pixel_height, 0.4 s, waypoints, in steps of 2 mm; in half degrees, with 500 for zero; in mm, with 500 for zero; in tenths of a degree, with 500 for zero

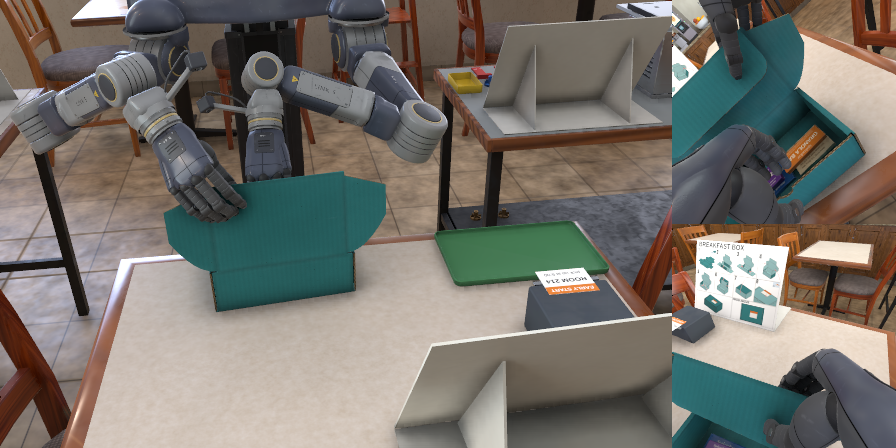R -171 477 922, 55 82 19, 24 6 -97, 28, tips 18 24 124, 21 66 125, 4 67 125, -12 69 121, -27 70 109. L -152 575 1063, 0 100 0, -7 0 100, 36, tips 15 -21 124, 21 -72 125, 4 -72 125, -13 -72 122, -27 -74 109. Base. Camera 1428, -2 50 87, 100 4 0

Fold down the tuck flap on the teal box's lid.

R234195476506500502502t500498500i500502500m500502500r500502500l500502500 L263219415500500500489t500494500i500508500m500507500r500508500l500506500 B500500500
